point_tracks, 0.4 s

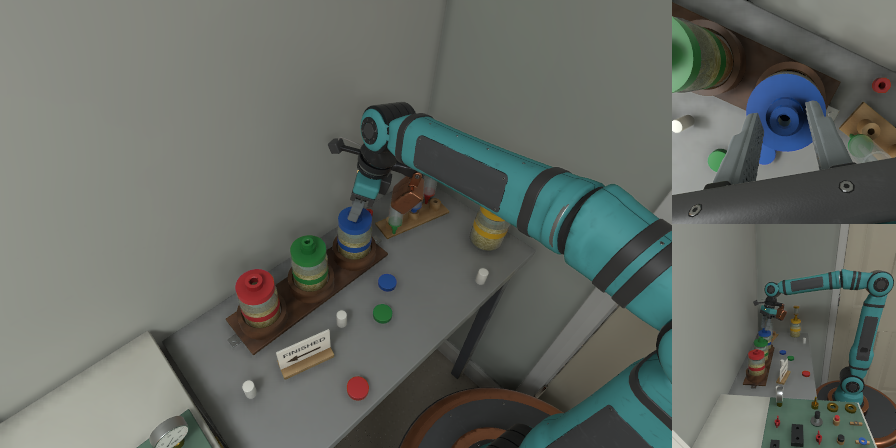R 43 -34 911, -23 62 75, 20 -72 66, 38. Camera 1595, -2 -68 -73
0: (370.9, 168.0, 0.821)
1: (352.2, 216.7, 0.892)
2: (356.8, 198.3, 0.930)

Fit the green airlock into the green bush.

0: (380.5, 151.9, 0.819)
1: (365.2, 203.6, 0.888)
2: (368.6, 185.7, 0.928)
